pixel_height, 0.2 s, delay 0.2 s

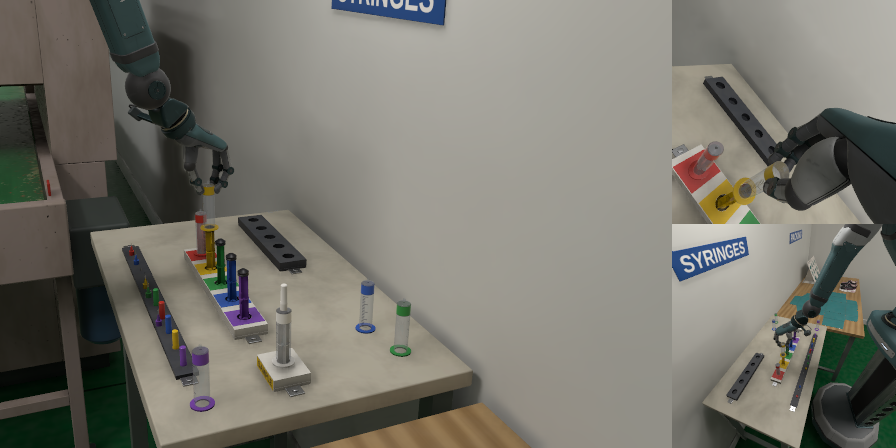R -237 403 1287, 1 100 3, 78 -3 62, 14, tips 15 31 124, 25 60 125, 6 61 125. Base. Camera 597, 1 34 94, 100 -3 0

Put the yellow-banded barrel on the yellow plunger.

R208206150500500500486t503525490i497487495m499488494 B500500500
